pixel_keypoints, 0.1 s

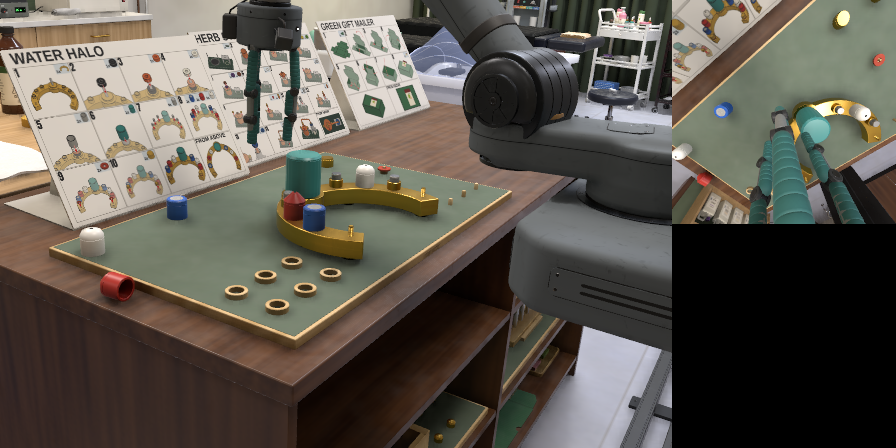R -116 -152 1172, -8 93 36, 47 -29 84, 57. Base. Camera 426, 4 -94 -35

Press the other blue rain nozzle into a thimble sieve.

R399250483381369484409356485
